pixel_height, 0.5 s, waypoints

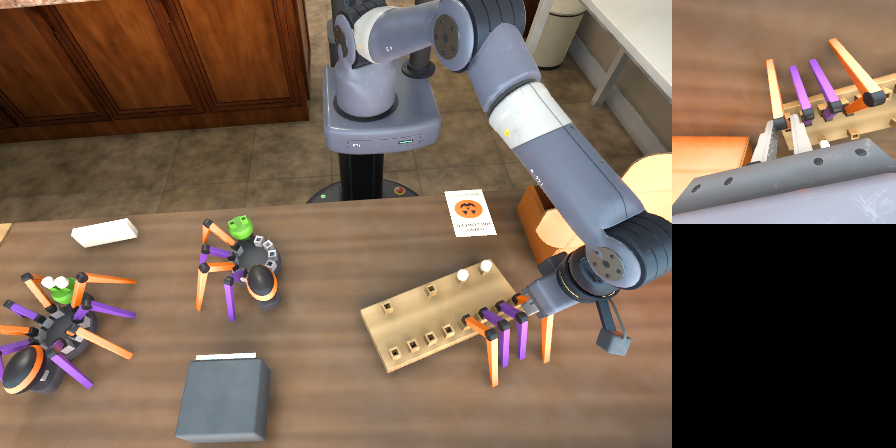R 289 596 261, -6 98 16, -93 0 -37, 21. Base. Camera 687, -6 80 59, 100 7 0

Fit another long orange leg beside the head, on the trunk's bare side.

R535305083500500500479
